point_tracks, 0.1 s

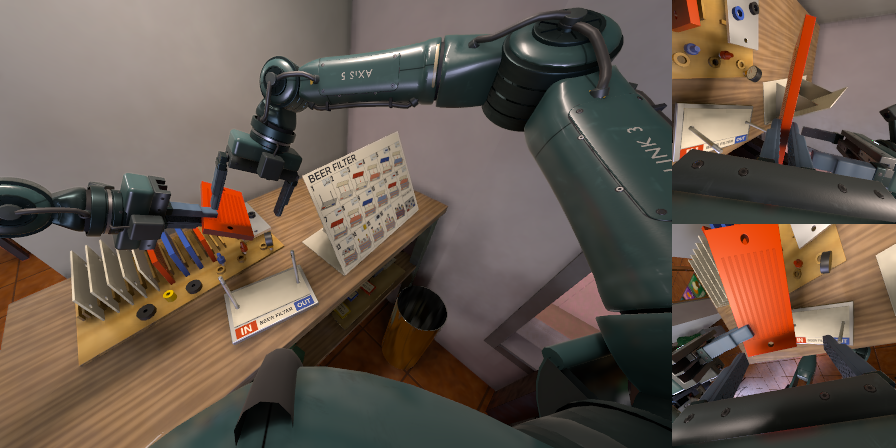R -160 -34 416, -43 80 42, 77 8 63, 104. L -240 -13 419, 60 3 80, 51 -78 -36, 11. Base. Camera 504, 0 -74 -67
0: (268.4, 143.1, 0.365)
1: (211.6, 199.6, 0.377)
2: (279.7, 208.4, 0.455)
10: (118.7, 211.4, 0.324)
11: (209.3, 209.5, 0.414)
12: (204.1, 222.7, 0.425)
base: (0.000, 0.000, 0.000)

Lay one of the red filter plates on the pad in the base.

0: (269.2, 139.1, 0.363)
1: (210.3, 193.3, 0.377)
2: (279.5, 206.6, 0.450)
10: (116.0, 218.4, 0.318)
11: (209.2, 212.1, 0.404)
12: (205.8, 223.6, 0.415)
